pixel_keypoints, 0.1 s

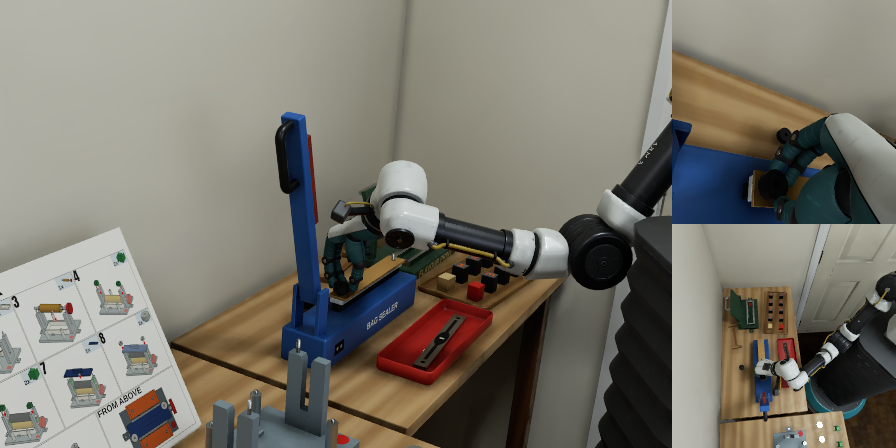R 13 98 1595, -7 93 35, -59 -32 74, 13, tips 6 34 123, 25 65 126, 6 60 125, -10 42 57, -22 41 51. Base. Camera 748, 7 -94 -34

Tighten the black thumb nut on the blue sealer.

R510487497518599489494578504t509480502i500514499m500518501r500499505l501499505 B500500500
